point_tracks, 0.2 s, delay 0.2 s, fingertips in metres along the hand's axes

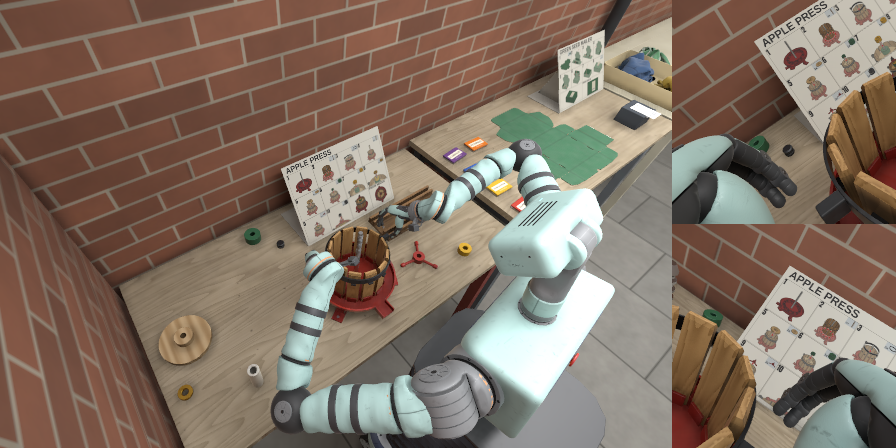R 155 16 1154, -31 70 65, -61 -67 43, 40, tips 13 13 104, 17 66 106, 4 65 105. L -40 128 1038, 20 51 84, 59 63 -51, 30, tips 12 -18 104, 17 -61 105, 3 -61 105. Base. Camera 1092, 3 -65 -76
0: (401.9, 199.4, 1.076)
1: (391.7, 234.7, 1.141)
2: (378.8, 221.7, 1.167)
3 thumb: (0.013, 0.013, 0.104)
4 index: (0.017, 0.066, 0.106)
5 middle: (0.004, 0.065, 0.105)
10: (309.6, 250.0, 0.938)
11: (325.8, 275.6, 1.025)
12: (315.4, 263.1, 1.051)
13 thumb: (0.012, -0.018, 0.104)
14 index: (0.017, -0.061, 0.105)
15 middle: (0.003, -0.061, 0.105)
base: (0.000, 0.000, 0.000)

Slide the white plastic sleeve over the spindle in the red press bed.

0: (405.6, 180.5, 1.082)
1: (399.4, 215.5, 1.155)
2: (388.9, 202.3, 1.187)
10: (278.5, 287.1, 0.895)
11: (302.3, 310.9, 0.980)
12: (288.9, 292.4, 1.014)
13 thumb: (0.012, -0.009, 0.104)
14 index: (0.017, -0.069, 0.105)
15 middle: (0.003, -0.069, 0.105)
